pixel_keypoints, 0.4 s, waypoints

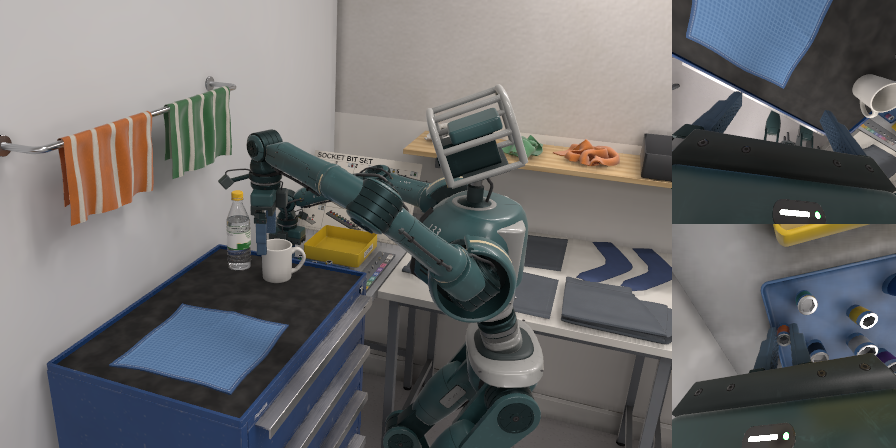R -159 120 2227, -2 93 37, 93 15 -33, 17. L -152 31 1490, -2 93 37, 7 -37 93, 110. Base. Camera 973, 2 -93 -37

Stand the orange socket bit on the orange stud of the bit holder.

R454483490451534489457535491 B500500500
